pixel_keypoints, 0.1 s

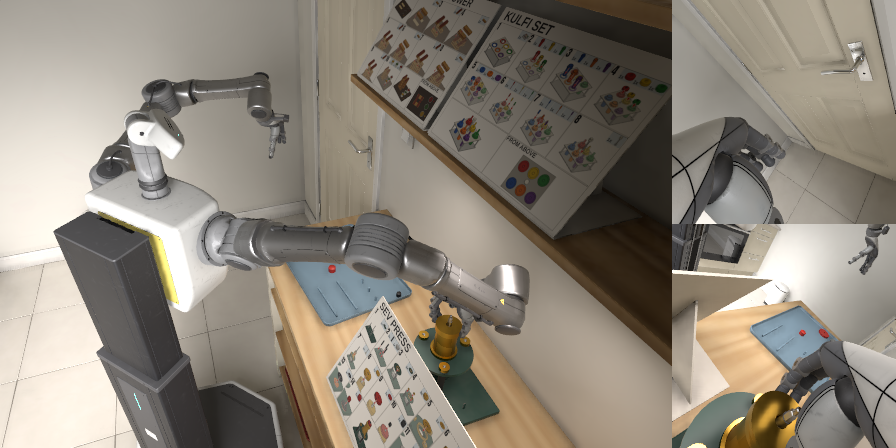R 284 252 1159, -2 81 58, -65 -45 61, 58, tips 12 12 134, 26 86 136, 8 86 135, -11 46 60. L -213 -279 1676, -1 81 59, -16 58 -80, 104, tips 9 10 133, 25 -112 135, 6 -113 135, -11 -113 131. Base. Camera 1083, 1 -81 -59

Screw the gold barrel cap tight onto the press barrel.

R619596499622659503601636496t500512499i499495499m499495499r500499501 L439338500 B500500500
